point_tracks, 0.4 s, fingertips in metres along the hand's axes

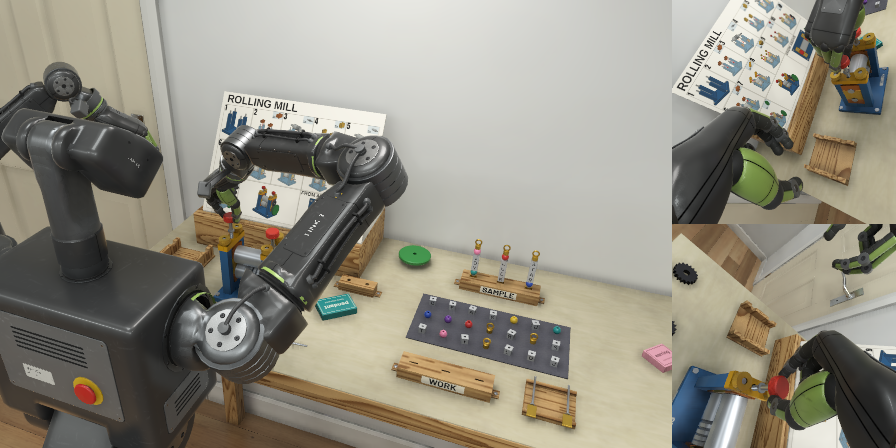R -227 -18 1251, 18 71 68, -82 -27 51, 11, tips 16 29 124, 15 66 125, 6 45 63, -10 43 56, -22 42 51. L -437 -124 1276, -2 86 50, -91 20 -37, 35, tips 15 -22 124, 24 -71 125, 6 -72 125, -10 -40 66, -21 -39 59. Base. Camera 821, 2 -86 -51
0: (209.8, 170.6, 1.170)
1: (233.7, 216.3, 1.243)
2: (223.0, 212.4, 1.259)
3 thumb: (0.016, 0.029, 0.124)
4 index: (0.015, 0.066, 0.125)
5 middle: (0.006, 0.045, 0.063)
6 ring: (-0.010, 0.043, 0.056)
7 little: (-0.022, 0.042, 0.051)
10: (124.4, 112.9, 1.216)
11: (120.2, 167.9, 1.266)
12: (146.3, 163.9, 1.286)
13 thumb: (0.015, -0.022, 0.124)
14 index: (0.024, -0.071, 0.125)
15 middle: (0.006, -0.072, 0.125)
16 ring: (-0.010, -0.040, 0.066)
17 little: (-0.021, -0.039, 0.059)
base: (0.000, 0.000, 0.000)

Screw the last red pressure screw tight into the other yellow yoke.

0: (210.3, 174.0, 1.173)
1: (232.2, 218.7, 1.249)
2: (225.4, 216.2, 1.260)
3 thumb: (0.017, 0.048, 0.118)
4 index: (0.019, 0.045, 0.118)
7 little: (-0.021, 0.041, 0.051)
10: (124.3, 112.9, 1.216)
11: (120.1, 168.0, 1.266)
12: (146.3, 163.9, 1.286)
14 index: (0.024, -0.072, 0.125)
